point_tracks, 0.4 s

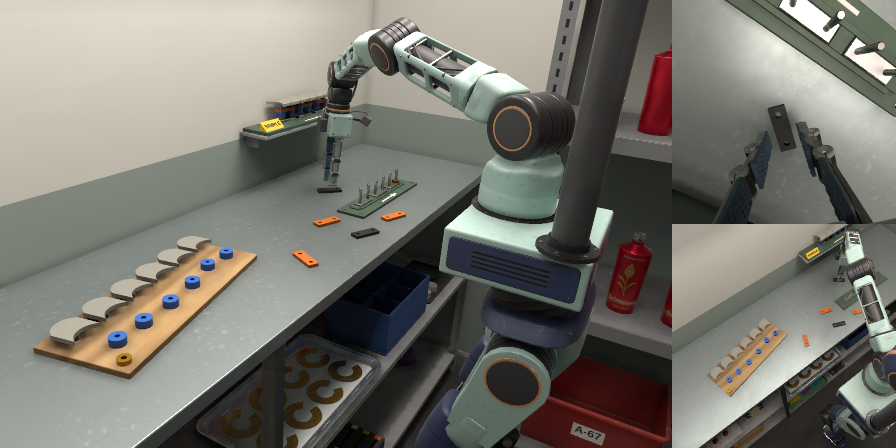R -15 -136 1592, -11 92 37, 29 38 -88, 37. Base. Camera 531, 6 -92 -38
0: (334.3, 133.3, 1.548)
1: (326.9, 171.8, 1.617)
2: (332.5, 178.0, 1.567)
base: (0.000, 0.000, 0.000)

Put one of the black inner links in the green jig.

0: (333.8, 138.3, 1.554)
1: (326.4, 176.6, 1.623)
2: (332.0, 182.9, 1.573)
